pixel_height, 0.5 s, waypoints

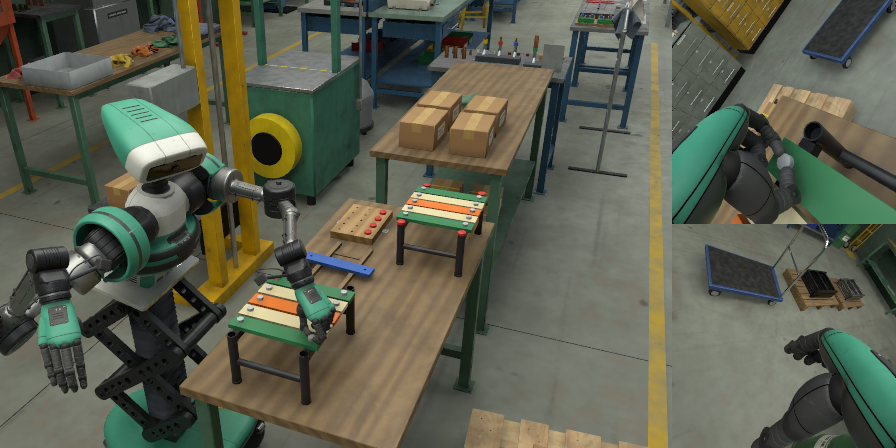R -534 873 1016, 1 100 1, 36 0 -93, 96, tips 15 -12 123, 21 106 124, 4 106 125, -13 107 122, -28 104 102. L -73 1019 1267, 0 100 -2, -60 2 80, 6, tips 18 -32 107, 18 -60 108, 7 -45 63, -10 -43 56, -22 -42 51. Base. Camera 1179, -1 48 88, 100 2 0

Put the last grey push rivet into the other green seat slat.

R078364305 L314329184500500500505t500504500i500497500m500501500r500500500l500500500 B500500500
